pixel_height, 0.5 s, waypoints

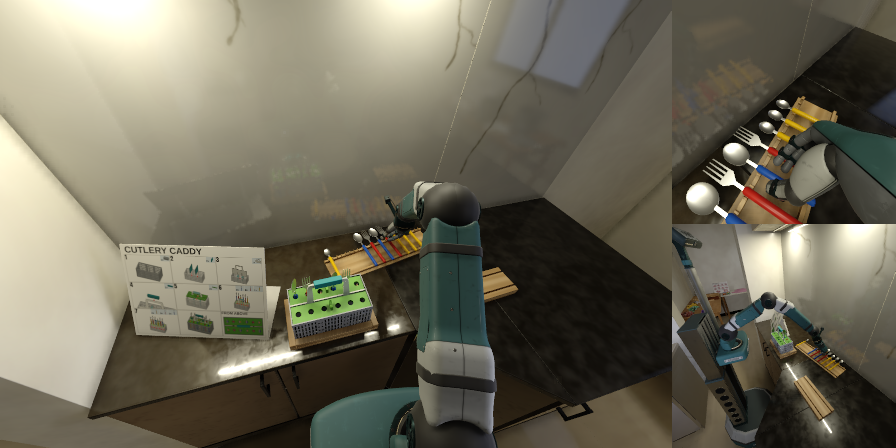R 200 743 703, -55 82 15, 80 45 40, 20, tips 15 30 125, 23 64 126, 7 64 125. Base. Camera 820, 0 69 72, 100 0 0

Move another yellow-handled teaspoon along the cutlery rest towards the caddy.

R415227071499492489499t500500500i500499500m500500500 B500500500
